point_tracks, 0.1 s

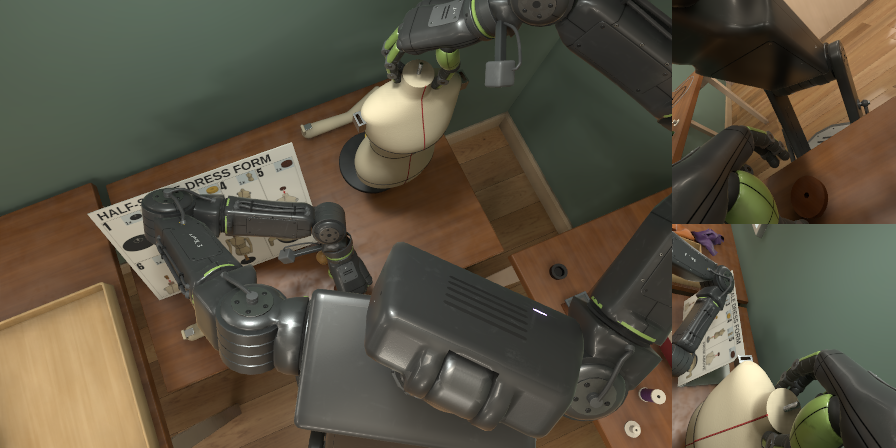R 119 -216 669, 1 26 97, -95 -29 9, 40, tips 15 18 124, 23 74 125, 5 72 125, -11 42 56, -22 42 51. L 20 146 1047, 2 25 97, -42 -88 24, 66, tips 15 -6 125, 24 -88 126, 6 -87 125, -10 -40 66, -22 -39 60. Base. Camera 1109, -1 -26 -97
0: (431.7, 18.5, 0.553)
1: (436.0, 80.5, 0.666)
2: (396.3, 69.7, 0.672)
3: (0.015, 0.018, 0.124)
4: (0.023, 0.074, 0.125)
5: (0.005, 0.072, 0.125)
6: (-0.011, 0.042, 0.056)
7: (-0.022, 0.042, 0.051)
10: (343.7, 279.6, 0.930)
11: (335.6, 269.6, 1.057)
12: (351.7, 303.9, 1.036)
13: (0.015, -0.006, 0.125)
14: (0.024, -0.088, 0.126)
15: (0.006, -0.087, 0.125)
16: (-0.010, -0.040, 0.066)
17: (-0.022, -0.039, 0.060)
base: (0.000, 0.000, 0.000)

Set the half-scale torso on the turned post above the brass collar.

0: (420.9, -12.5, 0.545)
1: (422.2, 54.1, 0.658)
2: (392.1, 45.4, 0.663)
3: (0.018, 0.047, 0.116)
4: (0.022, 0.058, 0.121)
5: (0.005, 0.058, 0.120)
6: (-0.011, 0.043, 0.055)
10: (343.6, 279.6, 0.931)
11: (335.6, 269.6, 1.057)
12: (351.6, 303.8, 1.037)
15: (0.006, -0.088, 0.125)
17: (-0.021, -0.039, 0.059)
